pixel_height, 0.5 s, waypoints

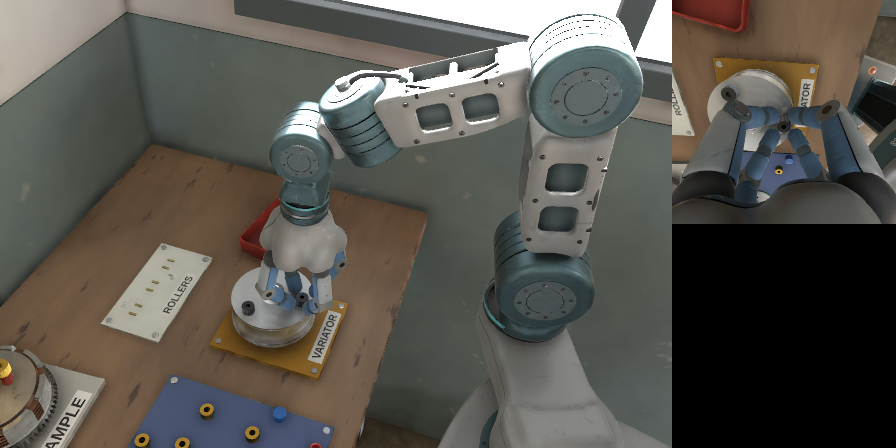R -12 674 562, 0 100 0, 51 0 -86, 23, tips 0 -21 157, 21 0 157, 0 21 158, -21 0 157. Camera 764, 4 69 72, 100 -5 0

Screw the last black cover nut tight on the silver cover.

R301294089500501500490t500505500i495500500m500495500r504500500
